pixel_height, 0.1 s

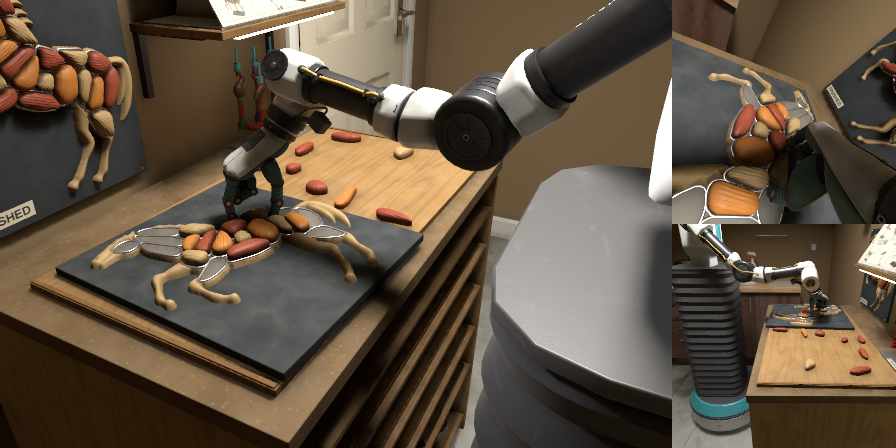R -140 420 817, 0 100 0, -92 0 -40, 32, tips 15 14 124, 15 78 125, 7 45 62, -10 43 56, -22 42 51. Base. Camera 471, -1 47 88, 100 1 0

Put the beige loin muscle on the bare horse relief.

R253212053500500500501t500499500i500501500m500500500r500500500l500500500 B500500500
